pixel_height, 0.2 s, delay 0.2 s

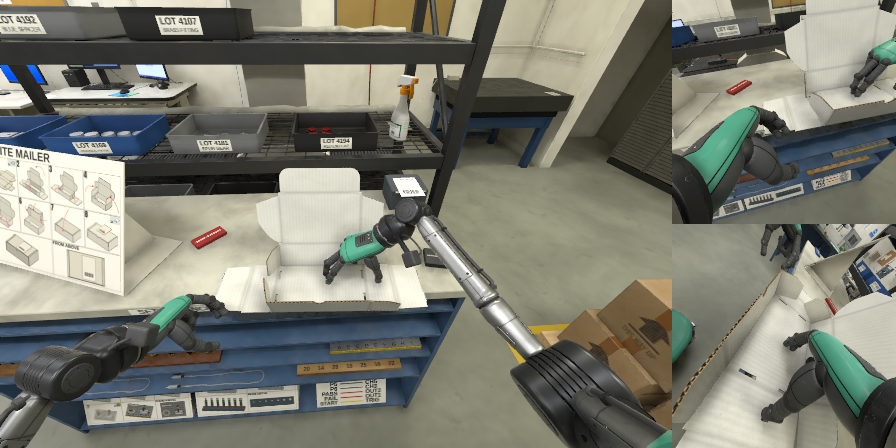R 45 495 407, -3 100 3, -100 -3 2, 96, tips 15 -13 122, 24 106 124, 6 107 125, -10 40 66, -22 39 60. L -230 478 269, 51 84 18, 15 11 -98, 48, tips 15 -15 124, 24 -78 125, 6 -79 125, -10 -40 66, -22 -39 60. Base. Head -8 36. Camera 710, 1 63 78, 100 -1 0

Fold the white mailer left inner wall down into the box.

R354283196498501497493t503505501i500500500m500479502r500500500l500500500 L220338168512486483490t500498501i500503500m500503500r500499500l501500500 B500500500
